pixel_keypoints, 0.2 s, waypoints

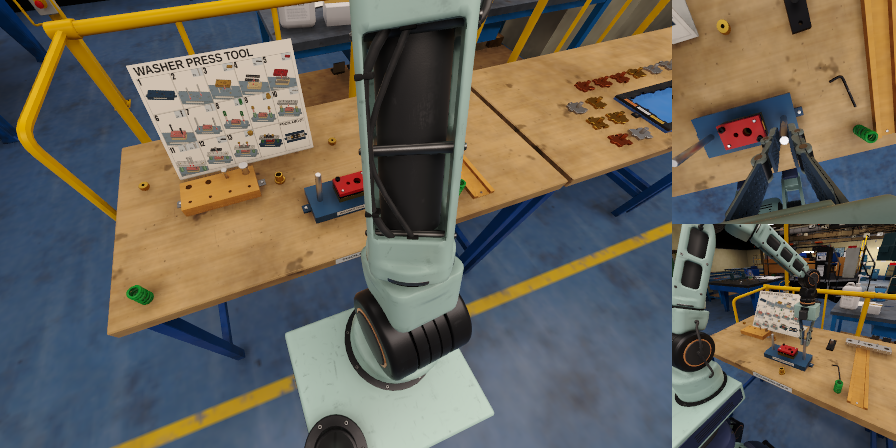R 134 -182 689, 1 53 84, 94 -29 18, 15. Base. Camera 625, 0 -53 -85

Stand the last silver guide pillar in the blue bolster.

R560334511546397511556393509 B500500500
